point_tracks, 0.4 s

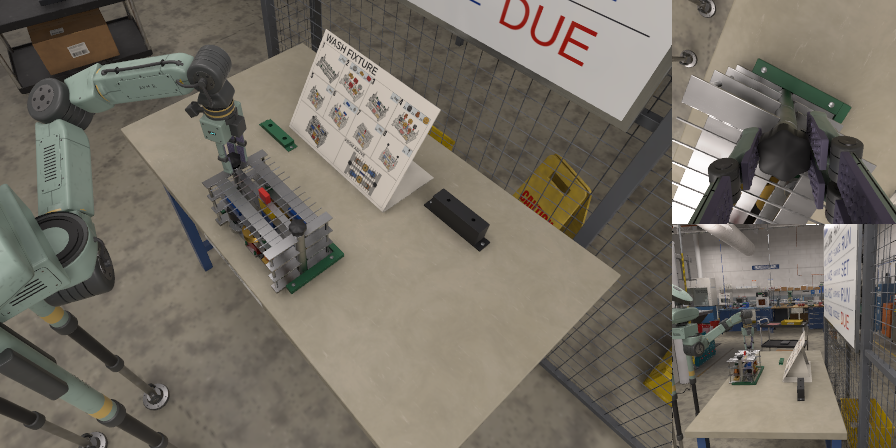R -241 -150 1066, -1 58 81, 39 -75 54, 34. Base. Camera 958, 0 -58 -81
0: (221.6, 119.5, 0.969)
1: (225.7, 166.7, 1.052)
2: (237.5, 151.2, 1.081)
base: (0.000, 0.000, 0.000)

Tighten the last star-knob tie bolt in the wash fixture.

0: (222.5, 119.7, 0.968)
1: (223.3, 160.7, 1.063)
2: (242.6, 157.6, 1.069)
